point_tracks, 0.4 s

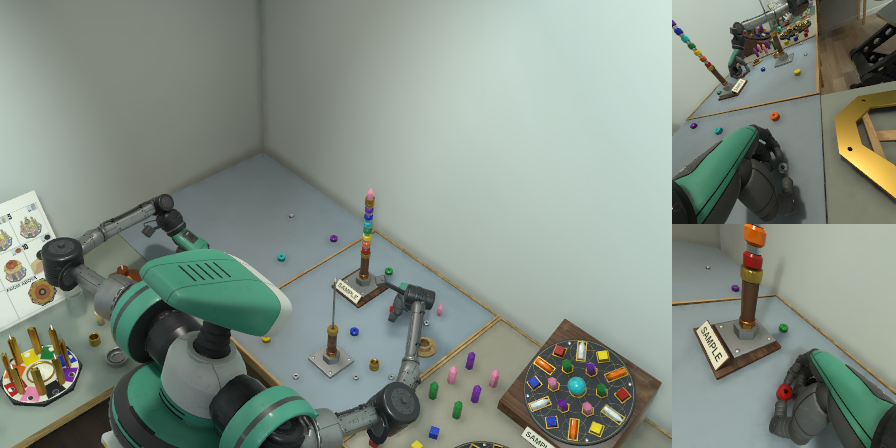R 156 239 2059, -33 66 67, 29 -61 74, 12, tips 17 27 107, 18 63 108, 6 44 74, -10 40 66, -21 40 59. L -400 147 2111, -9 87 48, -95 -22 21, 15, tips 17 -25 107, 18 -68 108, 7 -43 74, -10 -40 66, -22 -39 60. Base. Camera 2257, 4 -77 -64
0: (409.8, 283.7, 1.979)
1: (390.9, 314.6, 2.047)
2: (393.6, 306.5, 2.071)
3: (0.017, 0.027, 0.107)
4: (0.018, 0.063, 0.108)
5: (0.006, 0.044, 0.074)
6: (-0.010, 0.040, 0.066)
7: (-0.021, 0.040, 0.059)
10: (191.8, 238.6, 2.053)
11: (186.1, 274.2, 2.115)
12: (197.6, 277.1, 2.107)
13: (0.017, -0.025, 0.107)
14: (0.018, -0.068, 0.108)
15: (0.007, -0.043, 0.074)
16: (-0.010, -0.040, 0.066)
17: (-0.022, -0.039, 0.060)
base: (0.000, 0.000, 0.000)

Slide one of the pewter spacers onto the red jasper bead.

0: (409.8, 283.8, 1.979)
1: (391.0, 314.1, 2.049)
2: (393.3, 307.1, 2.069)
3: (0.017, 0.029, 0.105)
4: (0.018, 0.059, 0.106)
5: (0.006, 0.044, 0.071)
6: (-0.010, 0.040, 0.063)
7: (-0.021, 0.040, 0.057)
15: (0.006, -0.043, 0.074)
16: (-0.010, -0.041, 0.066)
17: (-0.021, -0.039, 0.059)
